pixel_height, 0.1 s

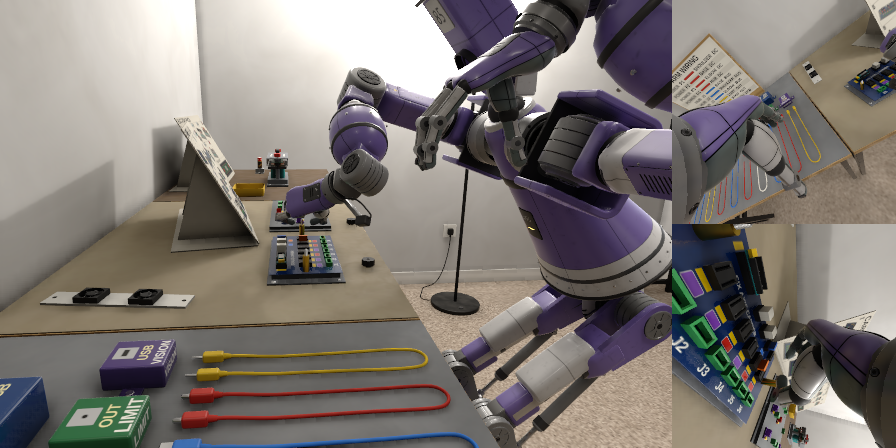R -71 253 932, -11 62 77, -99 -2 -13, 18, tips 17 24 106, 17 70 108, 6 43 74, -10 40 65. L 161 58 520, 0 100 0, 99 0 11, 96, tips 15 12 123, 21 -106 124, 4 -106 125, -13 -107 122. Base. Camera 317, 0 26 96, 100 -1 0

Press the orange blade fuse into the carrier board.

R301220069489510503501i500500500m500500500r500500499 L470156259t500500500m500500500 B500500500
